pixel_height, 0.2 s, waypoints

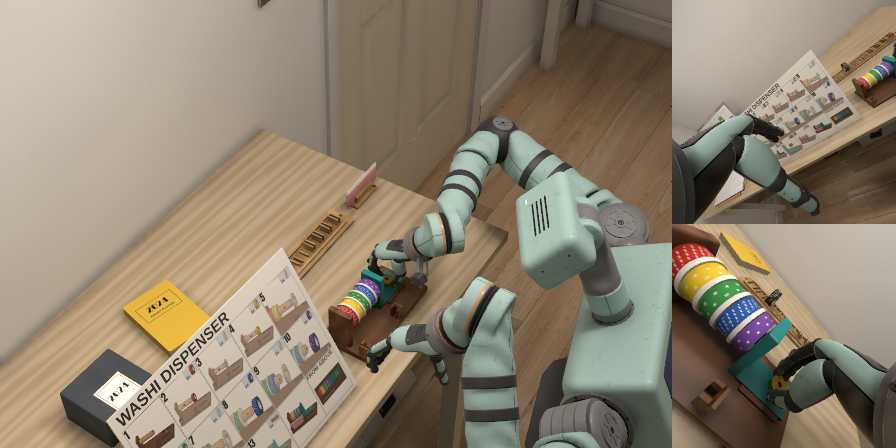R 74 1495 1378, -5 100 3, -83 -6 55, 17, tips 12 24 104, 20 52 105, 6 55 105. L 88 1217 944, 0 100 0, 95 0 -32, 81, tips 13 10 103, 18 -89 104, 3 -90 105. Base. Camera 1533, -1 70 71, 100 1 0

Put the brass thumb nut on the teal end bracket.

R385278038500500500485t503510498i499498500m499496499 L409369317500500500500 B500500500
